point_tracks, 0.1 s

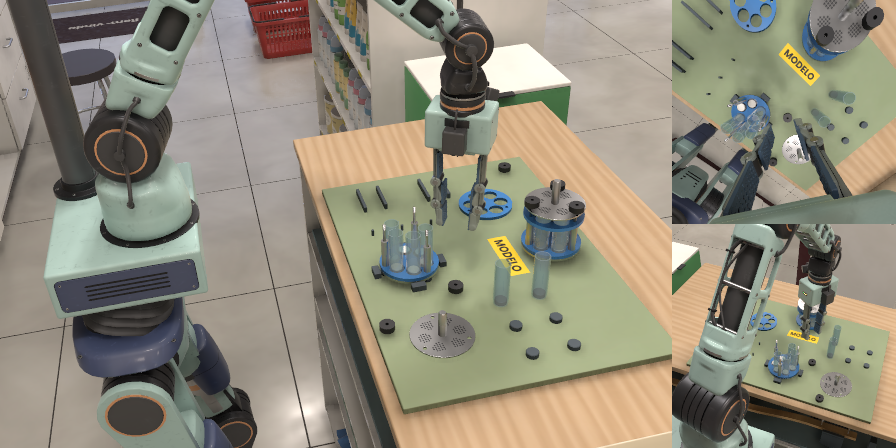R 189 -18 1207, 5 82 56, 93 16 -32, 37. Base. Camera 832, -7 -82 -56
0: (459.7, 143.2, 1.140)
1: (438.7, 208.6, 1.217)
2: (475.2, 214.5, 1.198)
base: (0.000, 0.000, 0.000)

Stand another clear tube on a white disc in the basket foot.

0: (487.2, 158.5, 1.121)
1: (464.0, 223.0, 1.201)
2: (503.3, 231.1, 1.177)
